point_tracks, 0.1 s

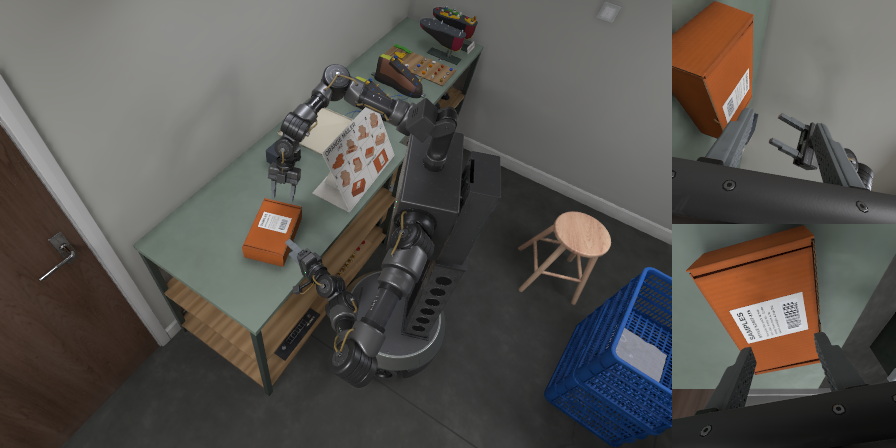R -201 -105 1631, -14 82 55, 97 23 -10, 60. L -154 87 1491, -66 -54 52, -10 -63 -77, 60. Base. Camera 1443, 6 -60 -80
0: (284.2, 166.7, 1.565)
1: (271.6, 192.8, 1.635)
2: (291.9, 197.5, 1.627)
10: (312.4, 268.9, 1.428)
11: (288.4, 241.2, 1.461)
12: (292.5, 254.7, 1.522)
base: (0.000, 0.000, 0.000)

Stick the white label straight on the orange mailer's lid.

0: (284.6, 162.2, 1.558)
1: (272.2, 188.5, 1.629)
2: (292.6, 193.2, 1.621)
10: (312.3, 269.1, 1.429)
11: (288.3, 241.5, 1.461)
12: (292.4, 254.9, 1.522)
